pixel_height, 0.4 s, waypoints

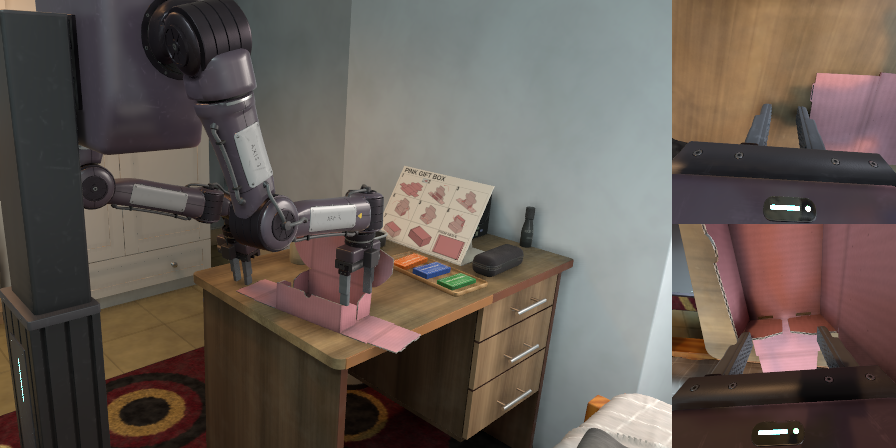R 70 532 1218, 1 100 0, 60 -1 80, 79. L -222 597 1440, 10 98 14, 81 0 -59, 30. Base. Camera 610, 1 29 96, 100 -4 0

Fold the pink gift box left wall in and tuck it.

R354298067499500501501 L245278013500501500500 B500500500
